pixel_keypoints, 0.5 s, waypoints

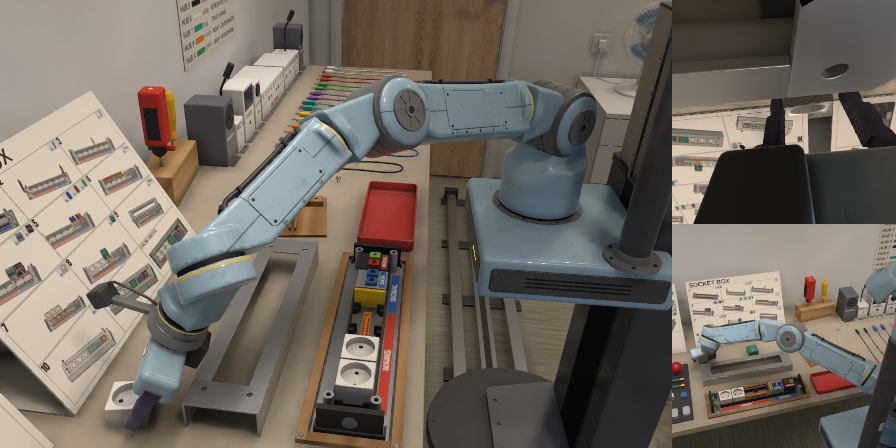R -232 192 721, -50 76 40, 6 50 -86, 54. Base. Camera 1405, 1 -87 -50

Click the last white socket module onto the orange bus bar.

R349630500313720473308745529 B500500500
